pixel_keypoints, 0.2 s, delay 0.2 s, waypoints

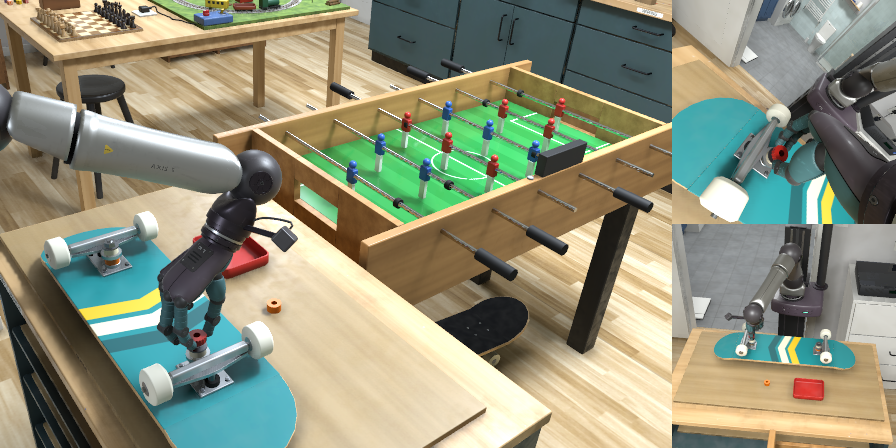R -197 155 989, -6 85 52, -72 32 -61, 19, tips 15 30 124, 24 62 125, 7 64 125, -10 40 65, -21 40 59. Camera 774, 6 -85 -52

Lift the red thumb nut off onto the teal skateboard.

R357557501365655498356669503t501508498i499494498m500496498r500500497l501500497
